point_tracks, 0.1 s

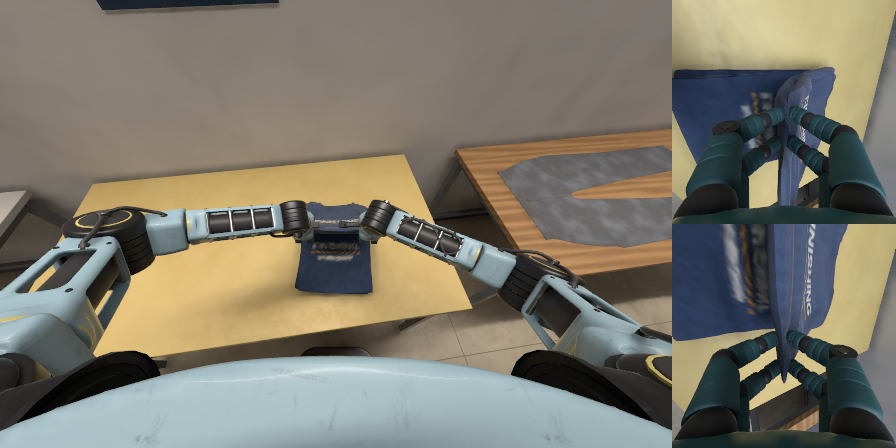R 99 19 732, 0 14 99, 0 -99 14, 3, tips 18 -10 128, 19 9 128, -19 9 129, -19 -8 128. L -96 18 734, 0 15 99, 3 -99 15, 0, tips 19 11 128, 19 -6 127, -19 -8 128, -19 10 129. Base. Head 0 57. Camera 832, 0 -54 -84
0: (371.1, 223.6, 0.614)
1: (365.4, 232.2, 0.731)
2: (365.3, 225.3, 0.734)
3: (0.018, -0.010, 0.128)
4: (0.019, 0.009, 0.128)
5: (-0.019, 0.009, 0.129)
6: (-0.019, -0.008, 0.128)
10: (299.8, 223.2, 0.615)
11: (305.8, 225.6, 0.735)
12: (305.5, 231.7, 0.732)
13: (0.019, 0.011, 0.128)
14: (0.019, -0.006, 0.127)
15: (-0.019, -0.008, 0.128)
16: (-0.019, 0.010, 0.129)
base: (0.000, 0.000, 0.000)
head: (-0.001, 1.000)

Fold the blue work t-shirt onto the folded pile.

0: (371.0, 230.8, 0.613)
1: (365.4, 238.5, 0.730)
2: (365.3, 232.4, 0.733)
3: (0.019, 0.013, 0.114)
4: (0.019, -0.025, 0.103)
5: (-0.019, -0.027, 0.102)
6: (-0.019, 0.025, 0.102)
10: (299.6, 230.4, 0.615)
11: (305.6, 232.2, 0.735)
12: (305.3, 238.3, 0.732)
13: (0.018, -0.013, 0.114)
14: (0.019, 0.026, 0.103)
15: (-0.019, 0.026, 0.102)
16: (-0.019, -0.026, 0.103)
head: (-0.003, 1.000)
